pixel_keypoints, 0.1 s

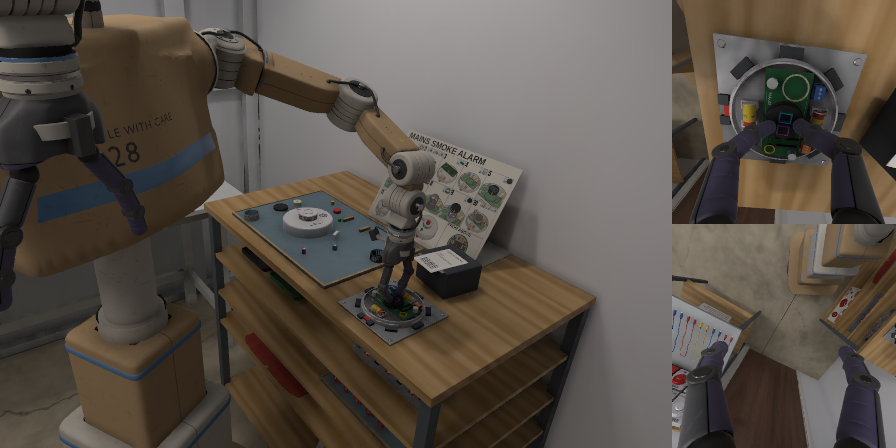R -237 27 462, -5 89 45, 43 -39 81, 126, tips 0 -74 146, 0 74 147. L 135 160 1162, -4 89 45, 69 -30 66, 19, tips 0 19 145, 0 -17 146. Base. Camera 707, 5 -89 -45

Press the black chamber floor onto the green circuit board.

R215352500166603500302497500i500500500 L562537501563598503551609499t500503501i500497501 B500500500
